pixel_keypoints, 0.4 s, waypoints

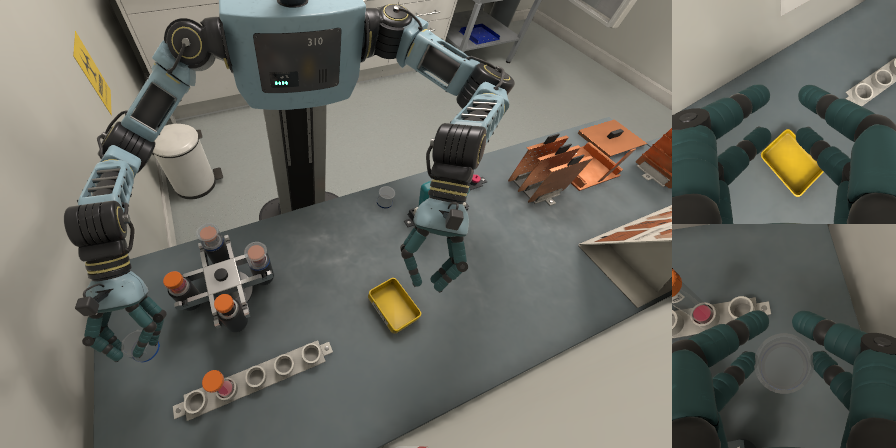R -356 214 557, 12 97 19, -98 15 -15, 15, tips 19 -18 128, 19 14 127, -19 29 131, -19 -29 131. L 155 91 546, -18 97 17, -98 -20 10, 19, tips 19 18 131, 19 -18 131, -19 -18 131, -19 18 131. Base. Camera 1541, 4 -57 -82

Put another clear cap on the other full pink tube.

R286495484315594487297599487t500500500i500499500m500484496r500516496 L607475500578574500601582501t500500500i500500500m500500500r500500500 B500500500
